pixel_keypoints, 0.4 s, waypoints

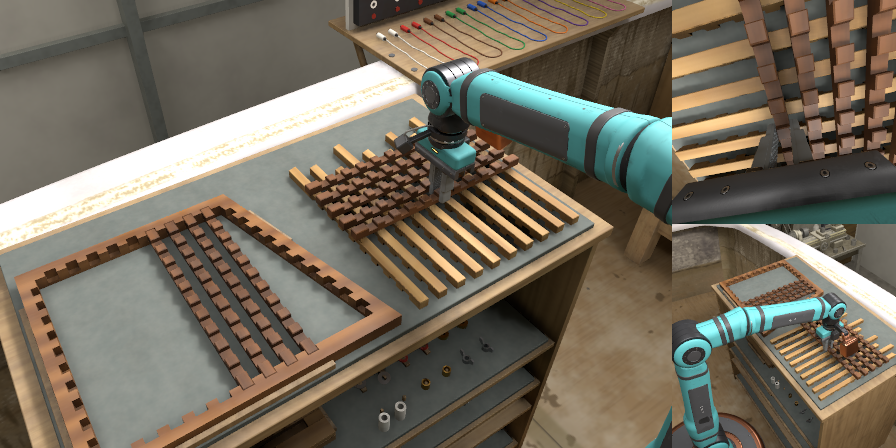R 197 -61 1154, 2 74 68, -54 -56 63, 17. Camera 788, -2 -74 -67

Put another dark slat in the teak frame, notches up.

R582360453582447461574438451
